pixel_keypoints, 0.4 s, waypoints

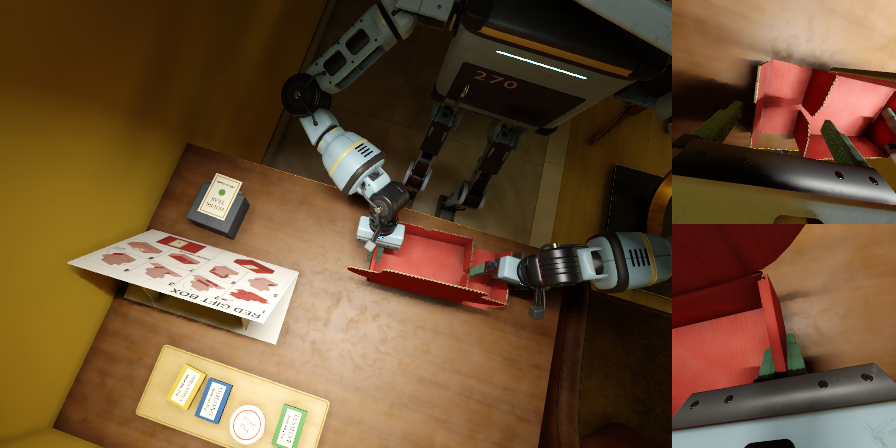R 99 88 1071, -11 68 73, -97 -22 6, 9. L 390 133 985, -21 24 95, -95 -29 -14, 110. Base. Camera 1074, 0 -29 -96

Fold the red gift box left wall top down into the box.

R544503506539550505532547504 L680567519624567518675588516 B500500500
